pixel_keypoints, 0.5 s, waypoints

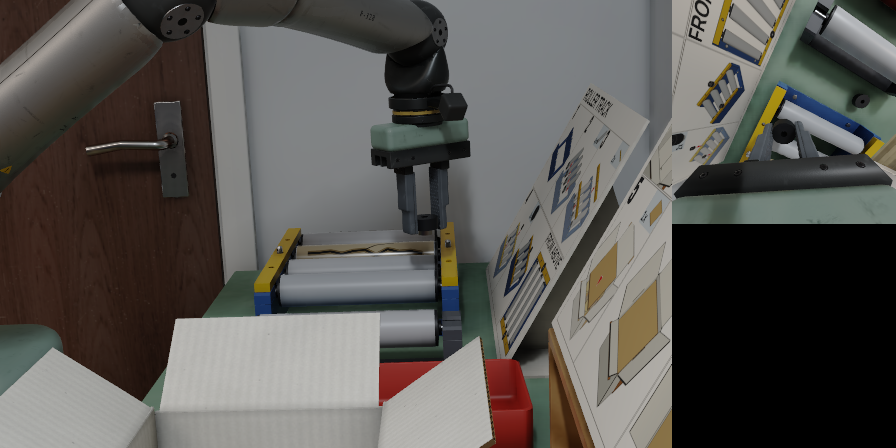R 107 -4 1256, 7 98 21, -89 16 -44, 30. Camera 400, -6 -98 -21

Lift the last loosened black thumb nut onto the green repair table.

R562432436575584432558588445
